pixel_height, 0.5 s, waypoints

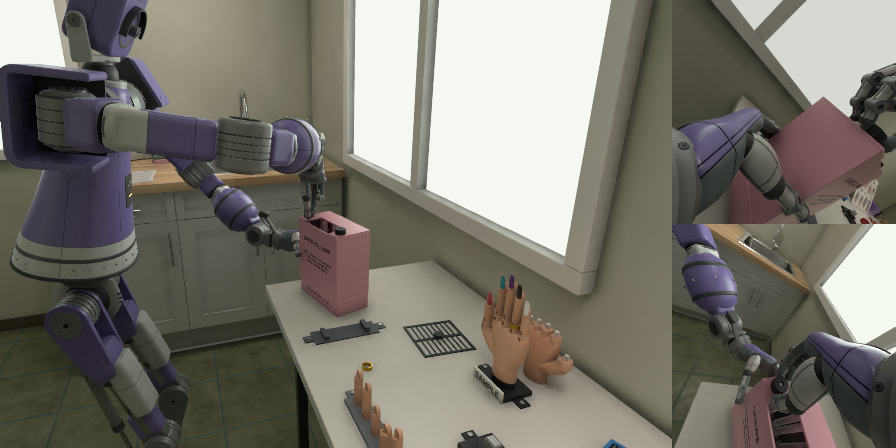R -73 370 1165, 0 100 -1, 9 1 100, 29, tips 15 25 124, 24 69 125, 6 69 125, -10 41 63. L -52 494 1190, 47 9 -88, -88 0 -47, 96, tips 15 14 122, 21 -103 125, 4 -99 126, -13 -99 123. Base. Camera 607, 0 33 94, 100 0 0

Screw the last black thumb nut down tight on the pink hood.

R308210236501400501499t500500500i500500500m500500500r500499503 L317249113500500500489t500478504i500511503m500511500r500504501 B500500500
